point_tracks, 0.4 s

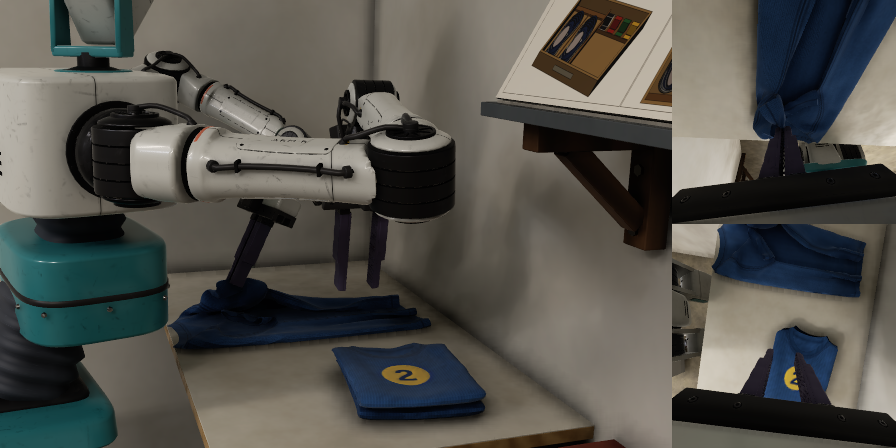R 30 79 1197, -6 93 37, 95 -5 30, 38. L -176 96 1466, -40 91 -7, 56 18 -81, 3. Base. Camera 489, 2 -98 -21
0: (362.2, 200.1, 1.153)
1: (336.6, 279.4, 1.188)
2: (374.8, 276.5, 1.206)
10: (263.0, 215.4, 1.474)
11: (238.6, 279.0, 1.457)
12: (232.5, 275.9, 1.475)
base: (0.000, 0.000, 0.000)

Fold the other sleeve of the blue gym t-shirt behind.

0: (362.2, 200.1, 1.153)
1: (336.6, 279.5, 1.188)
2: (374.8, 276.5, 1.206)
10: (259.9, 224.9, 1.467)
11: (239.8, 290.3, 1.448)
12: (233.1, 287.7, 1.463)
